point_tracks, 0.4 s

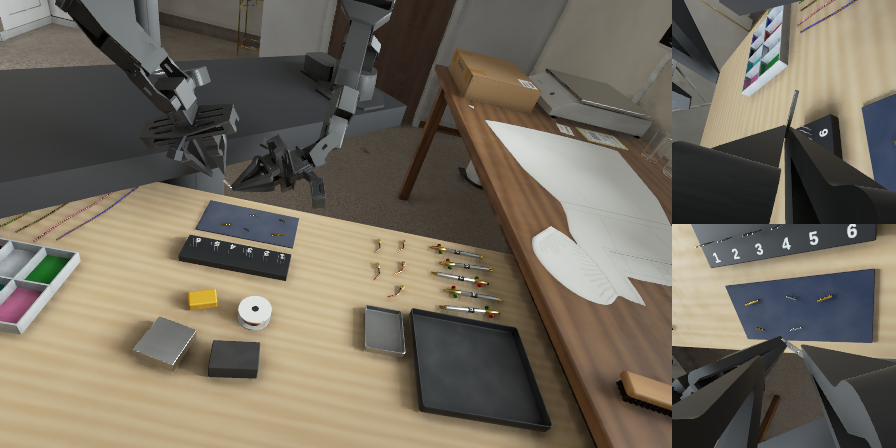R -209 -98 674, 21 58 79, -98 13 16, 22. L -182 -69 728, -85 48 -23, -4 39 92, 2. Camera 558, 21 -75 -63
0: (178.2, 111.2, 0.580)
1: (226.1, 165.0, 0.671)
2: (203.5, 168.8, 0.678)
10: (293.6, 158.1, 0.756)
11: (238.9, 188.8, 0.738)
12: (236.6, 183.4, 0.718)

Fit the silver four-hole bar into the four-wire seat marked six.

0: (188.6, 118.0, 0.596)
1: (231.4, 165.0, 0.696)
2: (209.8, 175.9, 0.690)
10: (293.6, 158.1, 0.756)
11: (238.9, 188.7, 0.737)
12: (236.8, 183.6, 0.719)
